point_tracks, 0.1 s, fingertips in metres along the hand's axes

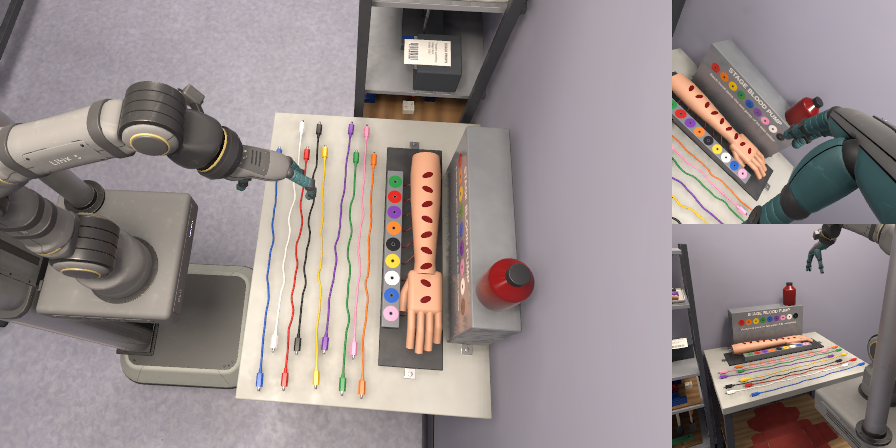R -88 -54 690, 1 35 94, 100 5 -3, 81, tips 13 -10 103, 18 89 104, 3 90 105. Base. Camera 1901, -1 -35 -94
0: (261.6, 144.0, 0.578)
1: (239.8, 184.5, 0.692)
2: (308.8, 187.6, 0.689)
3 thumb: (0.013, -0.010, 0.103)
4 index: (0.018, 0.089, 0.104)
5 middle: (0.003, 0.090, 0.105)
base: (0.000, 0.000, 0.000)

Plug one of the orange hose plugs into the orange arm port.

0: (262.4, 144.0, 0.578)
1: (240.4, 184.5, 0.692)
2: (309.4, 187.5, 0.689)
base: (0.041, 0.000, -0.019)
